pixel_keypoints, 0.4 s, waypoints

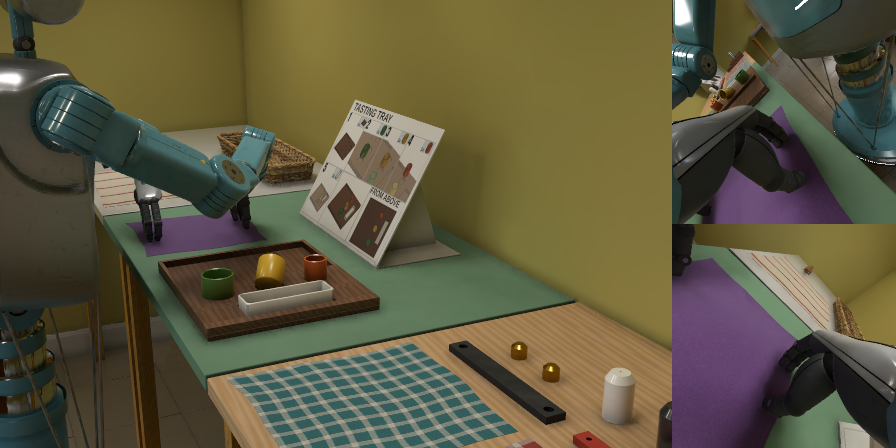R -218 -11 2027, 2 95 30, -37 -27 89, 52, tips 15 13 124, 21 80 125, 4 80 125. L -413 17 1948, 2 96 30, -37 -27 89, 51, tips 15 -14 124, 21 -79 125, 4 -80 125. Base. Camera 1400, -2 -96 -30

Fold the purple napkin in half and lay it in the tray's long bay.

R403419500409499504402490497t500505500i500495500m500496500 L310435501312507498317518505t500495500i500504500m500504500 B500500500
